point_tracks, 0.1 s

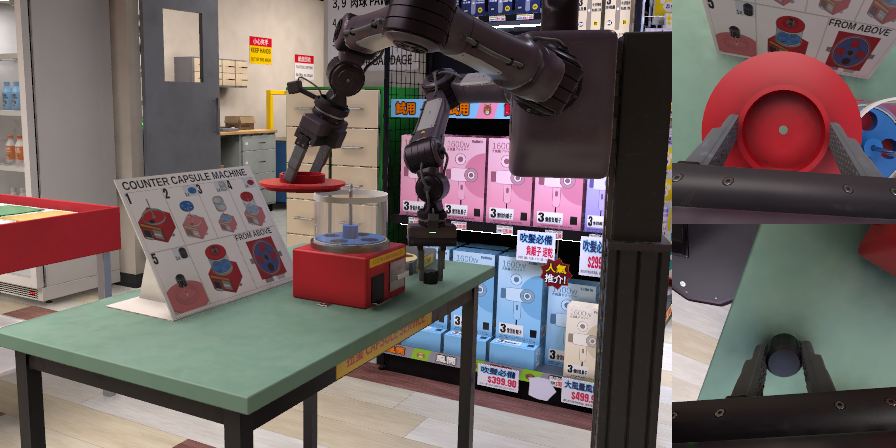R 222 120 1761, 0 99 16, -100 0 1, 33. L -64 -100 1472, -39 85 34, 46 -14 88, 88. Base. Camera 420, 1 -99 -16
0: (430.8, 223.9, 1.741)
1: (440.9, 274.3, 1.760)
2: (418.4, 274.2, 1.761)
10: (326.0, 117.0, 1.431)
11: (315.6, 170.0, 1.520)
12: (288.1, 174.4, 1.425)
base: (0.000, 0.000, 0.000)

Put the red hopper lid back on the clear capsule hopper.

0: (430.8, 224.1, 1.741)
1: (439.2, 274.5, 1.761)
2: (420.1, 274.4, 1.761)
10: (339.6, 107.3, 1.463)
11: (330.5, 159.8, 1.549)
12: (303.3, 162.9, 1.468)
